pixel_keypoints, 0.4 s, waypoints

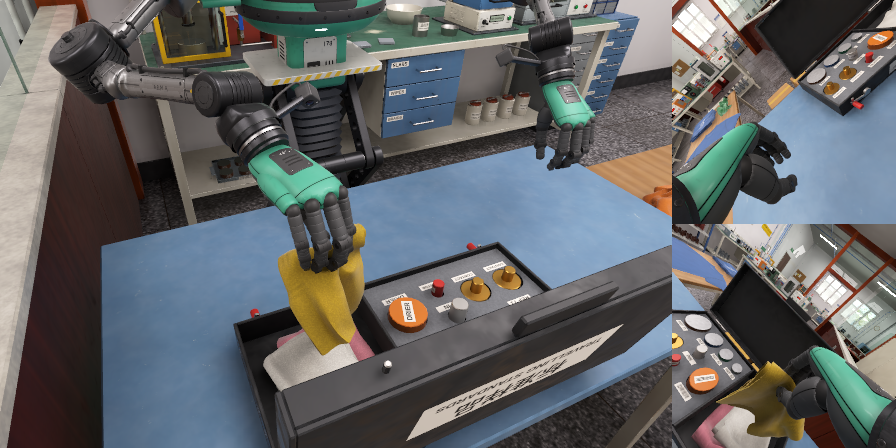R -7 34 516, 20 90 40, 67 17 -72, 0, tips 15 45 121, 21 59 126, 4 60 126, -13 52 122, -28 55 109. L 405 -126 828, -1 80 60, -27 -58 77, 24, tips 15 -27 124, 21 -67 126, 4 -66 125, -13 -67 122, -28 -68 109. Base. Camera 546, 1 -79 -61

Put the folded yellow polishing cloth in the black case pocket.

R478496400498650384510657379t504523488i499480492m501490495r500501500l500500500 L730309500701391503718409497t500500500i500501499m500500500r500500500l500500500 B500500500
